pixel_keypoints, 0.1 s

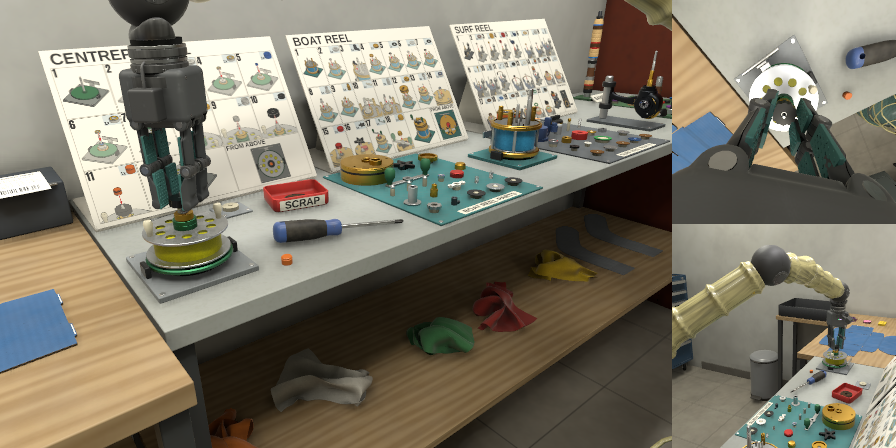R -196 -43 634, 3 92 39, 97 6 -22, 27. Base. Camera 313, -3 -92 -39

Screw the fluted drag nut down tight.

R329302500324446502365450498 B500500500
